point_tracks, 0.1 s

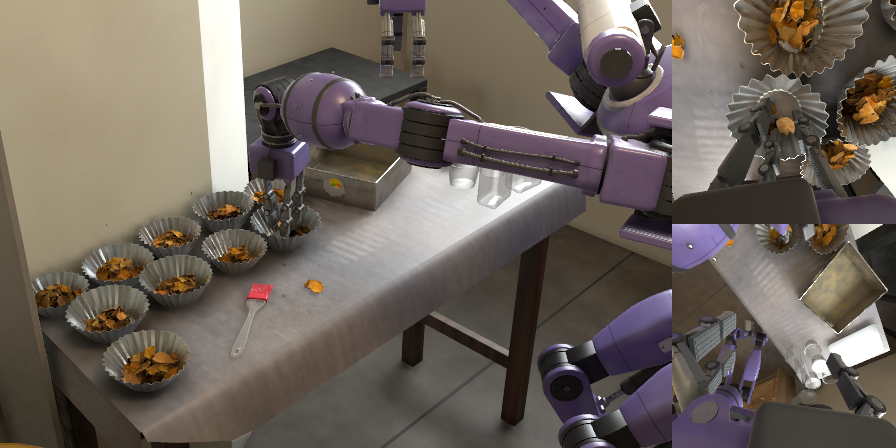R 114 -293 1660, 0 86 51, -1 -51 86, 128. L -105 -10 1754, 0 86 50, -93 -19 33, 26. Camera 930, 0 -86 -51
0: (400.3, -2.5, 1.599)
1: (400.8, 77.5, 1.597)
2: (394.9, 48.5, 1.724)
10: (278.7, 162.0, 1.693)
11: (269.8, 215.7, 1.761)
12: (291.2, 220.2, 1.746)

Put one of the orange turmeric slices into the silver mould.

0: (400.7, -2.7, 1.599)
1: (401.2, 77.3, 1.596)
2: (395.2, 48.3, 1.724)
10: (279.3, 163.7, 1.695)
11: (267.4, 216.6, 1.765)
12: (294.5, 222.4, 1.746)
